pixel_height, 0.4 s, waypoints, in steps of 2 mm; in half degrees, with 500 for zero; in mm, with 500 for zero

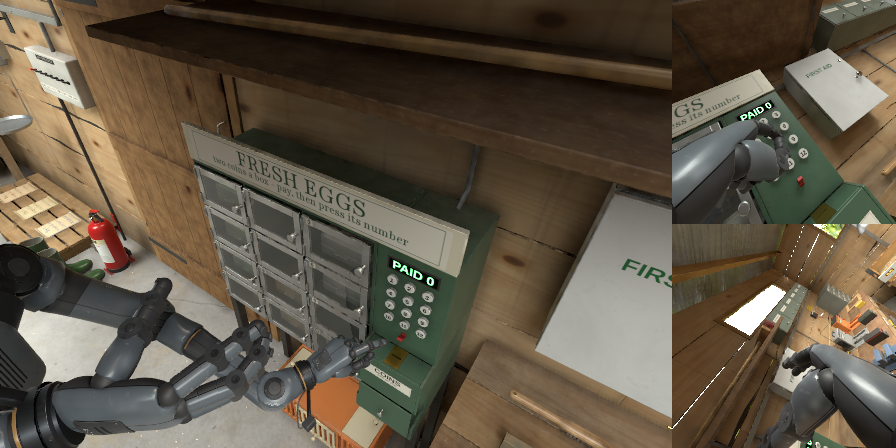R -130 307 246, 47 -15 87, 88 7 -47, 96, tips 17 -13 122, 29 106 123, 6 107 125, -18 107 121. L 56 823 525, 71 58 40, -50 82 -29, 0, tips 35 -77 95, 30 -110 120, 6 -40 65, -13 -38 60. Camera 1930, -1 63 78, 100 2 0

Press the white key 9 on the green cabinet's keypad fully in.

R207313811500500500500 L355362553500500500500t500500501i500499500m500500501r500500500
